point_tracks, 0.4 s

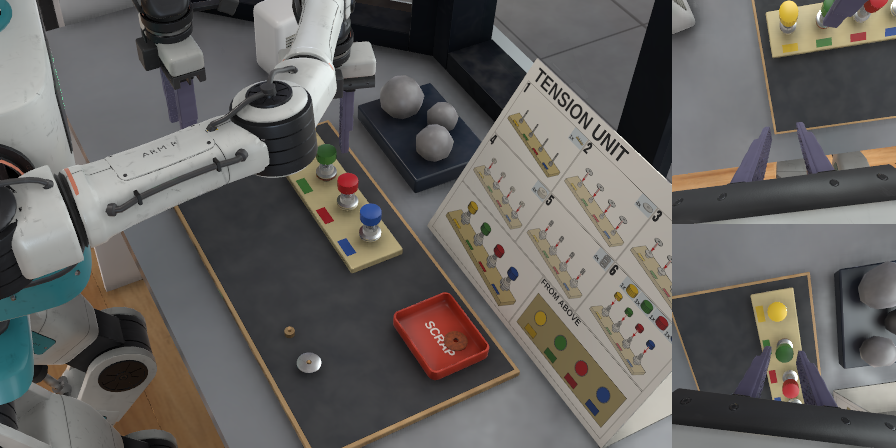R -15 -119 1434, -2 68 73, 99 -11 12, 42. L -224 -148 1419, 0 68 73, 46 65 -60, 42. Base. Camera 1066, 1 -68 -73
0: (325.7, 79.5, 1.346)
1: (304.3, 145.1, 1.431)
2: (345.5, 141.0, 1.438)
10: (172.6, 57.0, 1.331)
11: (190.2, 135.3, 1.401)
12: (175.0, 110.4, 1.438)
base: (0.000, 0.000, 0.000)

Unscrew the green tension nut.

0: (326.6, 87.3, 1.357)
1: (305.2, 151.3, 1.442)
2: (346.4, 148.6, 1.448)
